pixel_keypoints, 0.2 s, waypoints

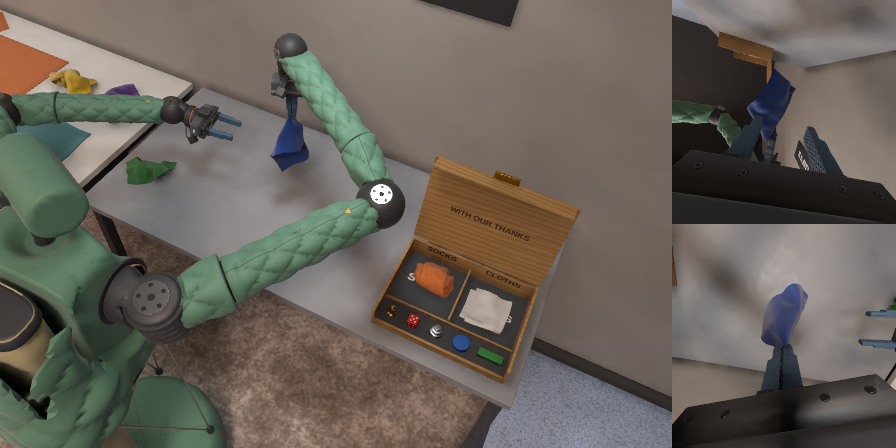R -128 -327 1660, -4 63 77, -100 -7 0, 2. L -325 -297 1793, 95 31 -6, 28 -74 61, 58. Base. Camera 2258, 4 -63 -78

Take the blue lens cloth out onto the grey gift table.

R455281500457331501453333499 L365344502405350500396370503 B500500500
